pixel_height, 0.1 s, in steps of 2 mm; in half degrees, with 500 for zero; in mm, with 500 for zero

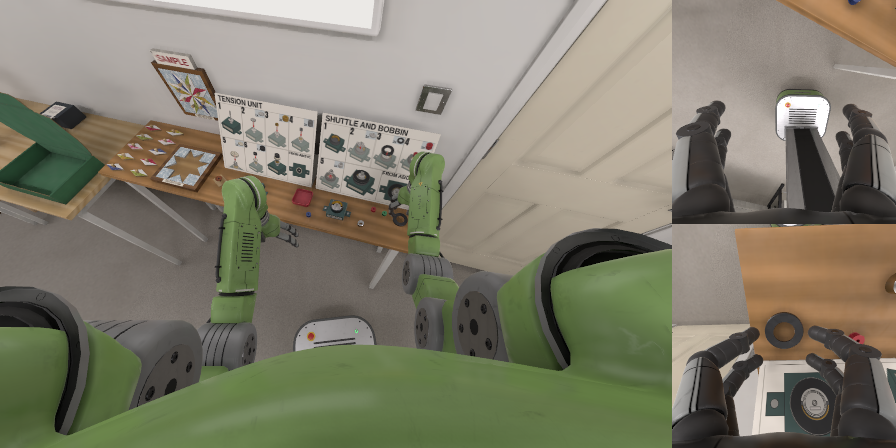R 259 738 441, 0 100 0, -96 0 27, 54, tips 18 -35 147, 18 35 146, -18 34 146, -18 -34 146. L -203 661 288, 0 100 0, 99 0 10, 126, tips 18 74 147, 18 -74 147, -18 -74 147, -18 74 147. Camera 1644, 0 88 47, 100 0 0

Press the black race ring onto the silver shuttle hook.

R402213447500500500501t500499500i500500500m500500500r500500500 L272240491500500500500
